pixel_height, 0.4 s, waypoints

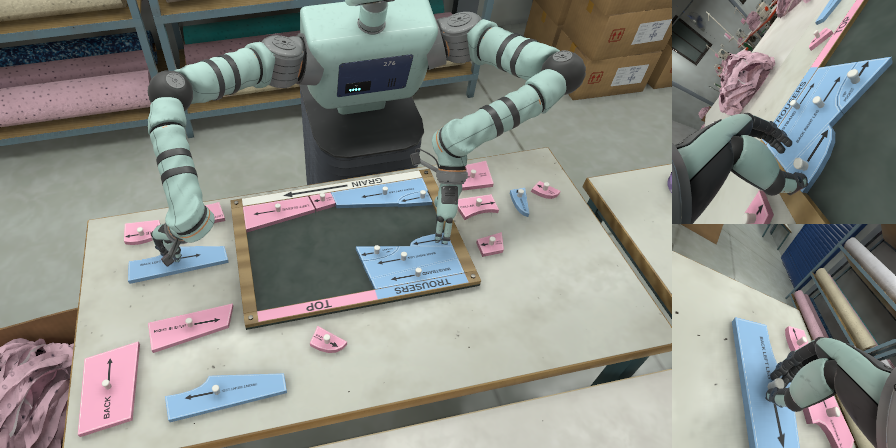R -378 973 742, 0 100 0, -81 0 58, 8, tips 12 26 105, 20 47 105, 6 45 106. L 219 943 783, 0 100 0, 5 0 100, 38, tips 13 -14 105, 20 -64 106, 6 -65 105. Base. Camera 990, -1 76 65, 100 1 0

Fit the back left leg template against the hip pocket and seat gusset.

R169249035500500500492t501507499i500496499m500500499 L439229047500500500501t500500500i500501500m500501500 B500499500
